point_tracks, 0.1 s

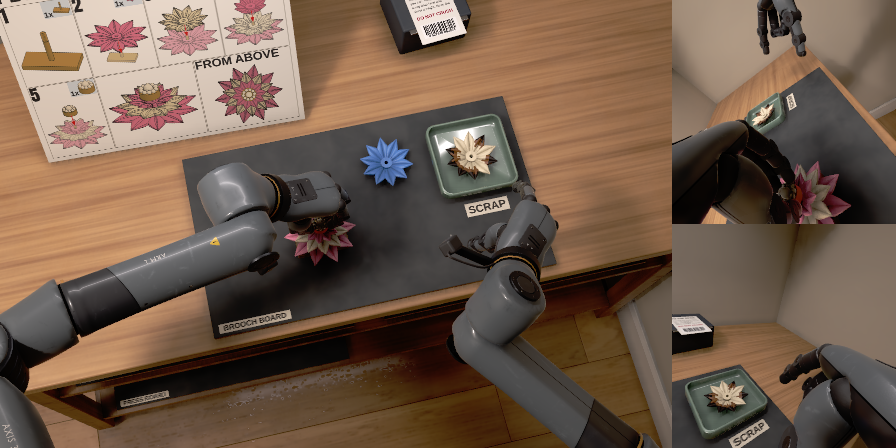R 233 -8 1213, -17 -9 98, 71 -71 6, 58, tips 16 -4 124, 28 97 125, 6 44 75, -13 40 66. L -25 -2 1268, 2 31 95, -91 41 -11, 17, tips 17 -30 123, 25 -63 124, 6 -63 124, -13 -42 58. Camera 1280, 1 -33 -94
0: (533.2, 225.0, 1.095)
1: (480.2, 236.8, 1.210)
2: (518.5, 197.8, 1.215)
3: (0.016, -0.004, 0.124)
4: (0.028, 0.097, 0.125)
5: (0.006, 0.044, 0.075)
6: (-0.013, 0.040, 0.066)
10: (314.5, 193.8, 1.154)
11: (307.1, 226.9, 1.266)
12: (329.5, 216.9, 1.270)
13: (0.017, -0.030, 0.123)
14: (0.025, -0.063, 0.124)
15: (0.006, -0.063, 0.124)
16: (-0.013, -0.042, 0.058)

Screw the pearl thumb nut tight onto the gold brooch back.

0: (533.1, 224.4, 1.095)
1: (480.3, 236.3, 1.211)
2: (518.3, 197.5, 1.215)
3: (0.017, -0.004, 0.124)
4: (0.028, 0.096, 0.125)
10: (313.6, 191.8, 1.156)
11: (310.6, 221.7, 1.269)
12: (325.0, 220.2, 1.269)
13: (0.018, -0.038, 0.121)
14: (0.025, -0.058, 0.123)
15: (0.006, -0.061, 0.123)
16: (-0.013, -0.042, 0.057)
